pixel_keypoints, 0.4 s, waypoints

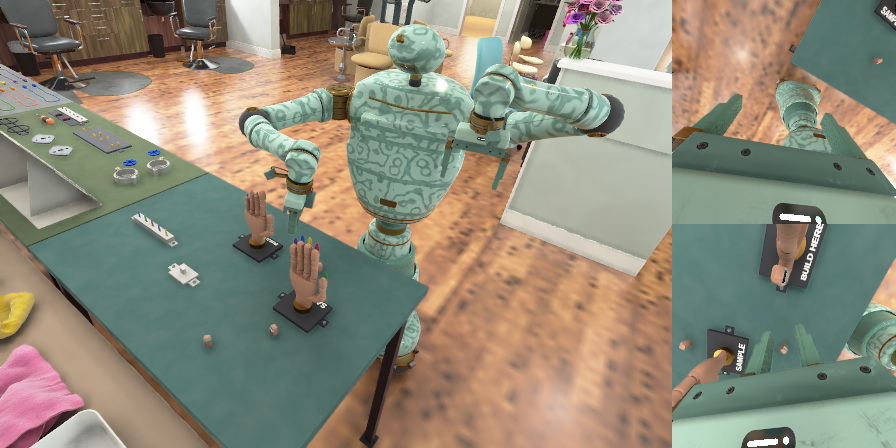R -118 3 1041, -18 79 59, 14 -57 81, 32. L 318 -110 895, -7 81 58, -93 -27 27, 110. Base. Camera 749, 7 -81 -58

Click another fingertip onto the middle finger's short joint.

R485492522486552520481535517 L646358500 B500500500
